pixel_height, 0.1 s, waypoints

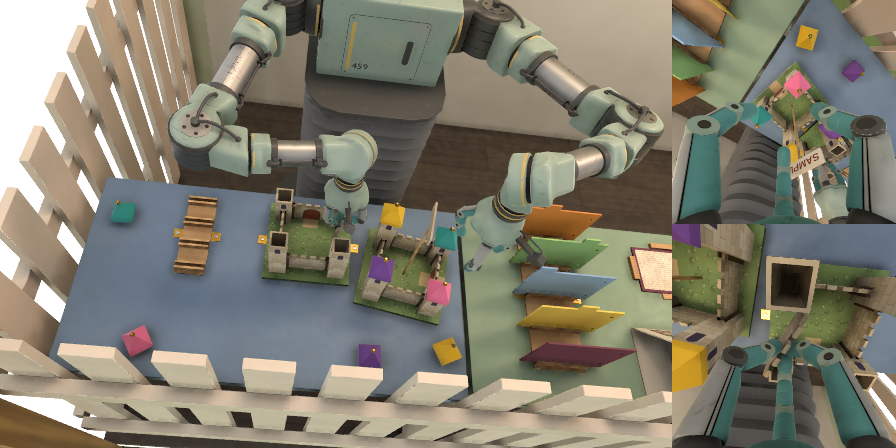R 128 991 562, 4 100 -2, -88 5 46, 3, tips 0 -11 147, 6 6 146, -8 6 145. L 367 842 431, 0 100 0, -43 0 -90, 68, tips 0 42 147, 36 -21 147, -36 -21 147. Base. Camera 1129, 10 87 48, 99 -11 0

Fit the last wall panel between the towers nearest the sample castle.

R340219134500468497497t500508495i494493495m506495497 L476247287500502500501t500500499i501500500m499500500 B500500500
